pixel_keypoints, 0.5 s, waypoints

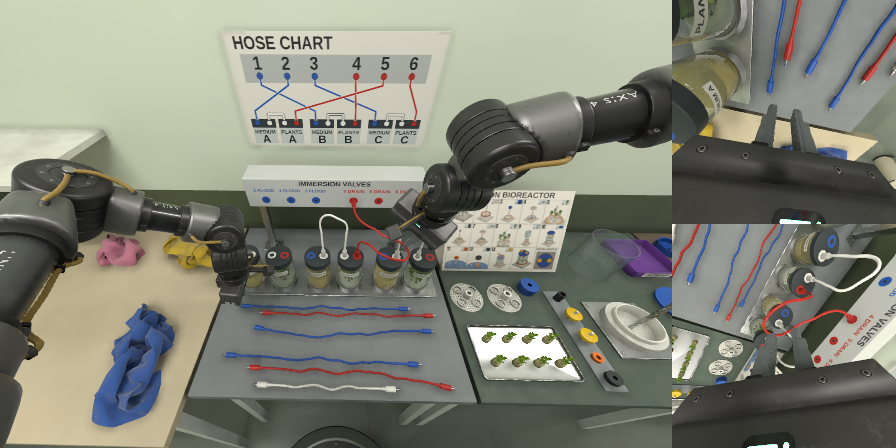R 151 29 556, -12 39 91, -71 -68 20, 21. L -278 213 718, -17 68 72, -2 72 -69, 21. Base. Head 0 45. Camera 783, 0 -71 -70

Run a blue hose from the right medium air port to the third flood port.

R582553663576594607568572628 L400576538403616536407598534 B500500500
